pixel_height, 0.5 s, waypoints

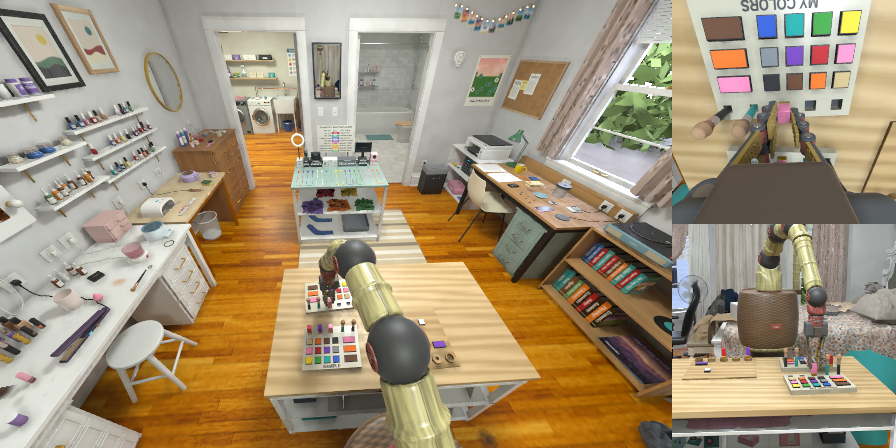R -31 1022 670, 1 100 -1, 99 -1 13, 19. Base. Camera 1092, 0 61 79, 100 0 0

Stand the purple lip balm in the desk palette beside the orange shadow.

R329299068501500500516 B500500500
